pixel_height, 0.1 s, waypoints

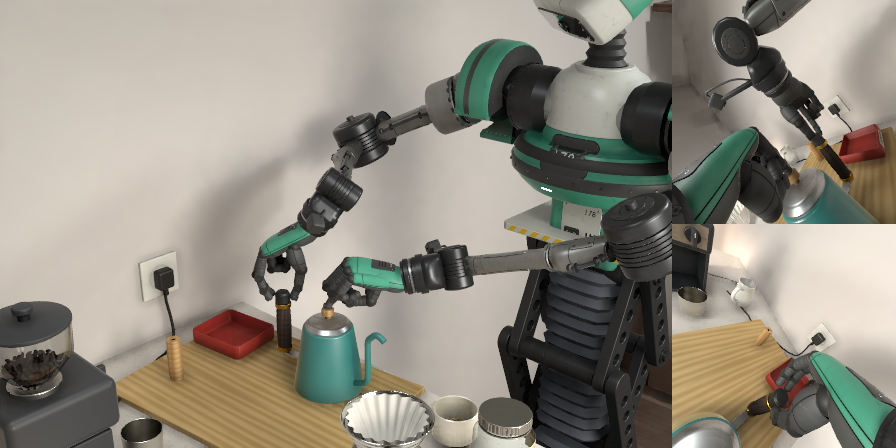R -106 648 1320, 0 100 -2, -98 0 20, 29, tips 15 25 125, 24 69 125, 6 69 125, -10 40 66, -21 39 60. L -16 639 1251, -65 76 4, 76 65 -5, 0, tips 21 -44 80, 17 -51 125, 6 -44 75, -10 -40 66, -22 -39 60. Base. Camera 811, 0 37 93, 100 1 0

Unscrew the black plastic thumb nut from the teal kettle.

R281292161501505499499t500500500m500500499r500500500l500500499 L331309164500500499500t500499500i500501499m500500501r500500501l500500500 B500500500
